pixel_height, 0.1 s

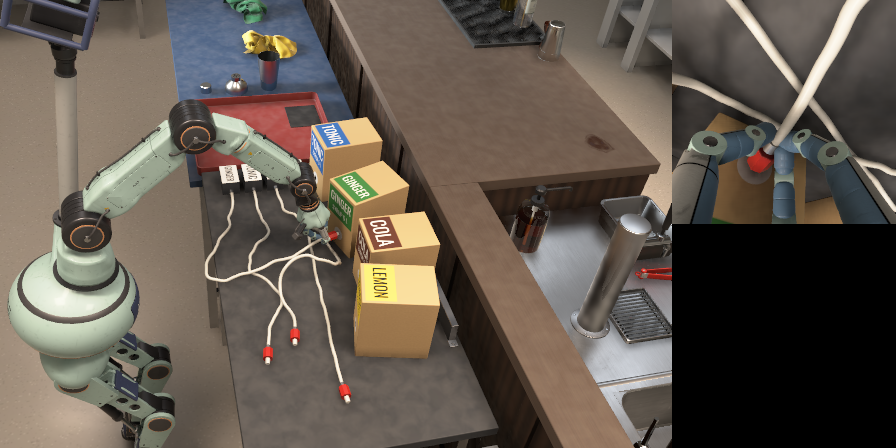R 50 1451 1562, 25 96 15, -52 0 85, 3, tips 0 -17 146, 1 3 145, -8 5 141. Base. Camera 1504, 4 67 75, 100 -7 0

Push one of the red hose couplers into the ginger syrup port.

R326234054500500500541t500536473i462476451m532482468 B500500500
